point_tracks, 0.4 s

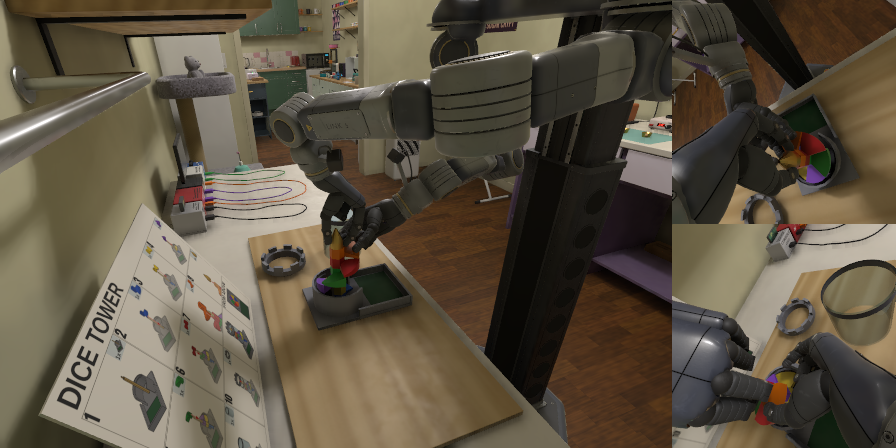R 23 46 723, -57 71 -41, -58 1 81, 35, tips 17 12 125, 15 81 126, 6 43 74, -10 40 66, -21 39 59. L 4 27 678, -19 92 35, -88 0 -48, 19, tips 15 -28 125, 23 -62 125, 6 -62 125, -11 -43 56, -22 -42 51. Base. Camera 502, -4 -89 -46
0: (376.1, 205.5, 0.772)
1: (354.5, 245.9, 0.700)
2: (338.4, 244.8, 0.745)
3: (0.017, 0.012, 0.125)
4: (0.015, 0.081, 0.126)
5: (0.006, 0.043, 0.074)
6: (-0.010, 0.040, 0.066)
7: (-0.021, 0.039, 0.059)
10: (349.5, 177.8, 0.636)
11: (328.0, 237.3, 0.668)
12: (345.4, 236.9, 0.687)
13: (0.015, -0.028, 0.125)
14: (0.023, -0.062, 0.125)
15: (0.006, -0.062, 0.125)
16: (-0.011, -0.043, 0.056)
17: (-0.022, -0.042, 0.051)
base: (0.000, 0.000, 0.000)

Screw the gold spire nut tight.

0: (375.7, 207.8, 0.775)
1: (351.7, 248.9, 0.711)
2: (340.0, 247.5, 0.744)
3: (0.002, 0.024, 0.122)
10: (350.4, 182.6, 0.615)
11: (330.4, 236.0, 0.677)
12: (342.0, 239.8, 0.675)
13: (0.014, -0.042, 0.121)
14: (0.023, -0.055, 0.123)
15: (0.006, -0.055, 0.122)
16: (-0.011, -0.043, 0.055)
17: (-0.021, -0.041, 0.051)
